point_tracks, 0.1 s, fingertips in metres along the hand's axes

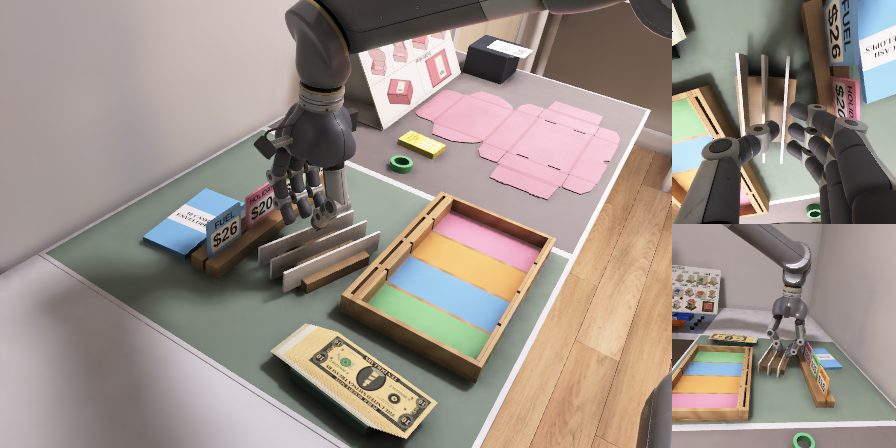R -36 -21 892, -9 79 60, -62 -52 59, 11, tips 0 -18 176, 30 16 178, 0 16 178, -30 16 178. Camera 602, 10 -79 -60
0: (316.7, 139.1, 0.819)
1: (317.3, 214.5, 0.883)
2: (305.0, 204.3, 0.901)
3 thumb: (0.000, -0.018, 0.176)
4 index: (0.030, 0.016, 0.178)
5 middle: (0.000, 0.016, 0.178)
6 ring: (-0.030, 0.016, 0.178)

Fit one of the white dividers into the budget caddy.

0: (314.2, 140.3, 0.820)
1: (314.0, 215.5, 0.884)
2: (301.9, 205.0, 0.902)
3 thumb: (0.000, -0.018, 0.175)
